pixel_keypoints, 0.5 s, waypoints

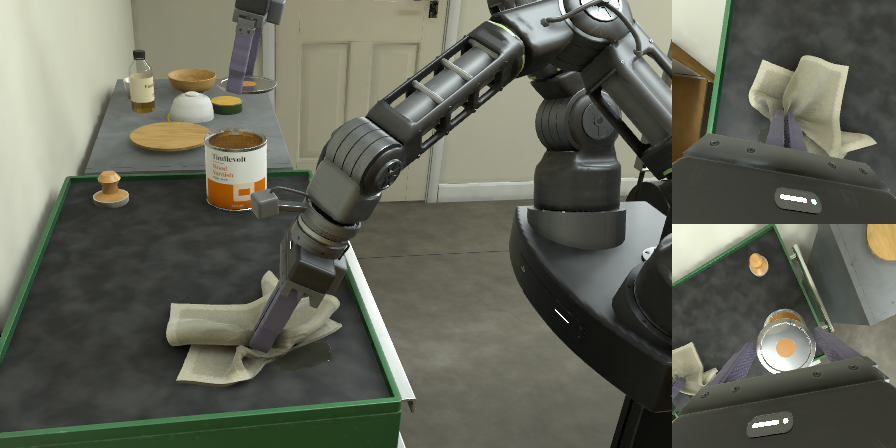R -158 -245 1147, -25 86 44, 5 -44 89, 102. L -89 138 843, -46 81 37, -7 -45 89, 5. Camera 1489, 5 -89 -45

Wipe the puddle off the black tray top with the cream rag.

R419171498398293502410267495 L514594446465705447465721451
